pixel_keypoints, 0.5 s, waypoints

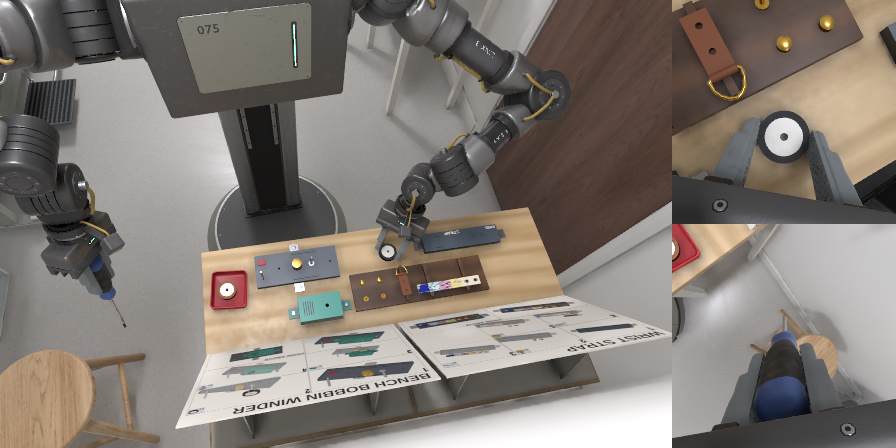R -419 99 774, -4 72 69, -20 67 -71, 29. L 131 63 1074, -26 72 64, -87 -47 18, 43. Base. Camera 1002, 5 -44 -90

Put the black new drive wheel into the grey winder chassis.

R240511500269574487262589512 L571476478543523479563538481 B500500500
